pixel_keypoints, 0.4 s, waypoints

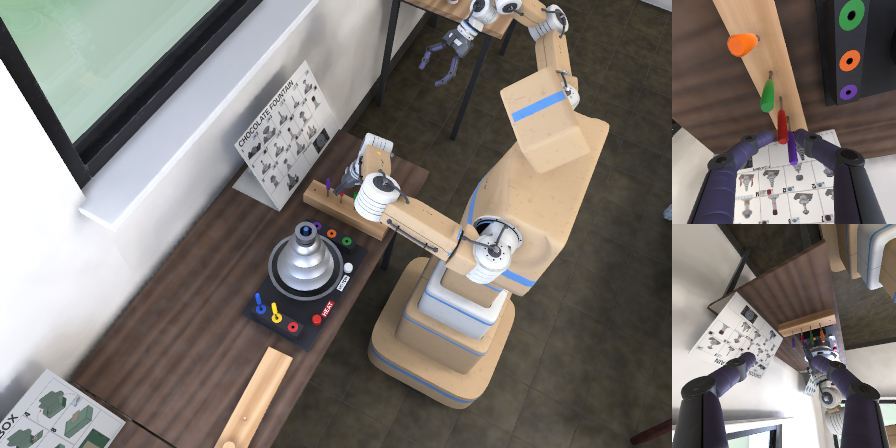R 293 -464 1755, -58 66 47, 52 75 -41, 65, tips 0 -41 146, 0 40 147. L 24 -116 1794, -29 26 92, -69 60 -39, 22, tips 0 19 146, 0 -20 147. Base. Camera 1647, 5 -50 -87

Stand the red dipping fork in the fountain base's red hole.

R620228500584261501602290499t500500500i500500500 L517427506502450507508442504t500492500i500508500 B500500500
